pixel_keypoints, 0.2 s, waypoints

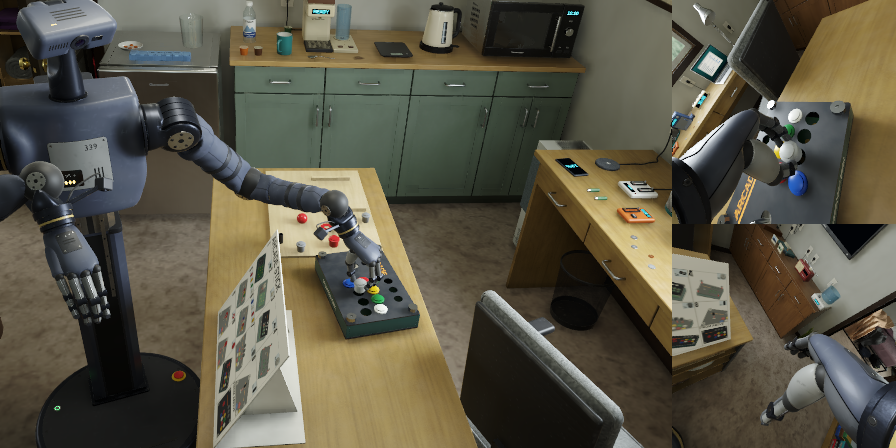R -452 132 1151, -7 83 55, 63 46 -62, 96, tips 15 -12 123, 21 106 124, 4 106 125, -13 107 122, -28 104 102. L 66 151 1656, -7 83 56, -88 -32 36, 28, tips 15 -25 124, 23 -68 125, 6 -66 125, -10 -43 56, -22 -42 51. Base. Camera 1130, 7 -83 -55

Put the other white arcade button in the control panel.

R244526500t500500500 L527534505518585503529591506t501484496i499509498m500507498r500501500l501501501 B500500500
